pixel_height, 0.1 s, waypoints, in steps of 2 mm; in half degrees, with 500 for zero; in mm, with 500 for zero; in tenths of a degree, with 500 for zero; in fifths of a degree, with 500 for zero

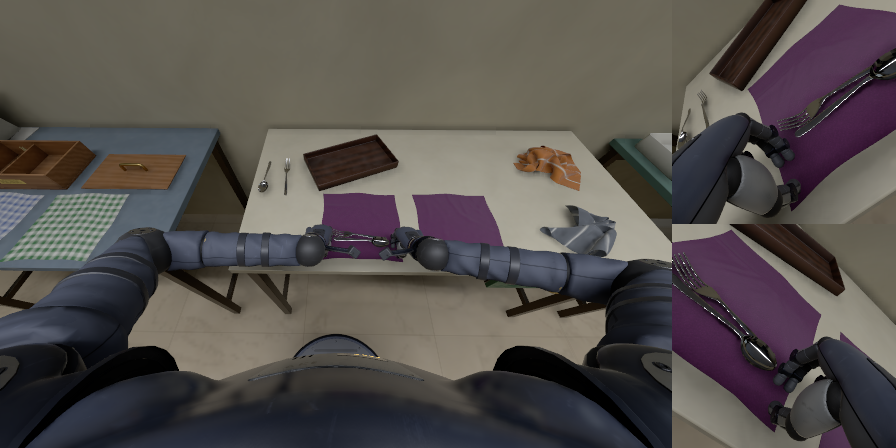R 196 652 317, 0 100 0, -6 0 100, 18, tips 16 33 123, 23 66 125, 6 65 124, -10 40 65, -22 39 59. L -33 651 324, 0 100 0, -11 0 -99, 21, tips 15 -30 124, 23 -67 125, 6 -67 125, -10 -40 65, -21 -39 59. Base. Head 0 57. Camera 1523, 0 84 54, 100 0 0

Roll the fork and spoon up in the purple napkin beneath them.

R395250432500501500508t499493501i500502501m500503502r501500501l500500500 L325248432500500500506t499505501i500499500m500499501r500500501l500500500 B499500499 E502499
